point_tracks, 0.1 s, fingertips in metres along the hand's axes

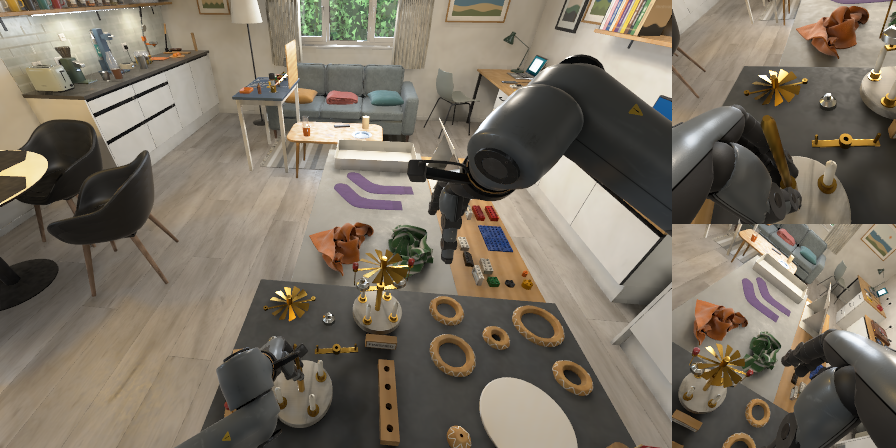R 175 9 487, 0 79 62, 17 -61 78, 96, tips 17 -13 122, 29 106 123, 6 107 125, -18 107 121. L -87 325 673, 45 70 55, 40 39 -83, 9, tips 16 -31 123, 24 -56 124, 6 -58 125, -13 -41 58. Base. Camera 792, 0 -79 -62
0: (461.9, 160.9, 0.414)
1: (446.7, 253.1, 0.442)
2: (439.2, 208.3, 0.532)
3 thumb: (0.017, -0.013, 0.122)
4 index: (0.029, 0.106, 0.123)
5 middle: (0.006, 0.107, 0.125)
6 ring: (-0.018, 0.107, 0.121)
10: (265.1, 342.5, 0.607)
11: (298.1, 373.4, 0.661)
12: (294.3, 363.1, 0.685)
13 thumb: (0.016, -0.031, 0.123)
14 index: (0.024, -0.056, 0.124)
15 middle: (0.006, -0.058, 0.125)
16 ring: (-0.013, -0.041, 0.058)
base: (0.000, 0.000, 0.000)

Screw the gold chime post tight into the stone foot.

0: (463.0, 161.0, 0.413)
1: (447.6, 253.3, 0.442)
2: (439.9, 208.4, 0.532)
10: (270.4, 331.8, 0.626)
11: (296.5, 372.2, 0.664)
12: (297.7, 364.4, 0.682)
13 thumb: (0.021, -0.064, 0.108)
14 index: (0.023, -0.040, 0.117)
15 middle: (0.006, -0.039, 0.114)
16 ring: (-0.013, -0.042, 0.057)
